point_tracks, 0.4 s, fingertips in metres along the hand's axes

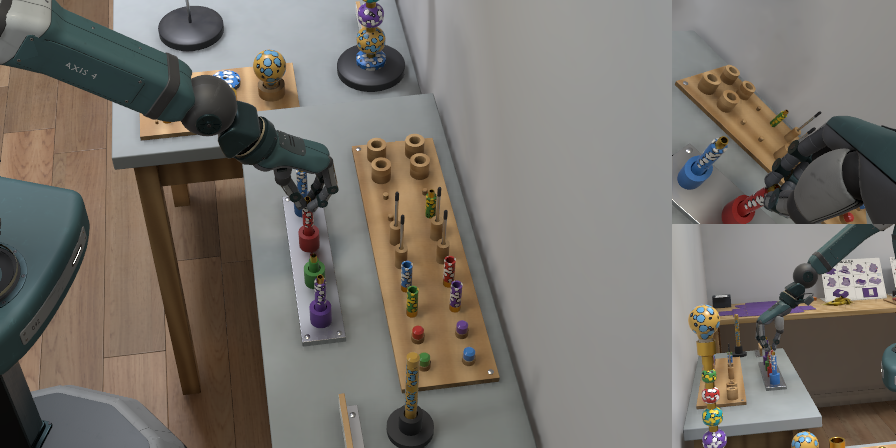R -42 -33 1563, 4 68 73, 99 -15 8, 0, tips 15 40 124, 24 56 125, 6 54 125. Base. Camera 1210, -2 -68 -73
0: (298.8, 135.4, 1.476)
1: (297.6, 200.1, 1.562)
2: (311.7, 198.0, 1.564)
3 thumb: (0.015, 0.040, 0.124)
4 index: (0.024, 0.056, 0.125)
5 middle: (0.006, 0.054, 0.125)
base: (0.000, 0.000, 0.000)

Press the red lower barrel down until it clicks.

0: (299.1, 145.0, 1.488)
1: (296.3, 208.7, 1.575)
2: (310.3, 206.8, 1.576)
3 thumb: (0.017, 0.056, 0.119)
4 index: (0.022, 0.049, 0.123)
5 middle: (0.006, 0.047, 0.122)
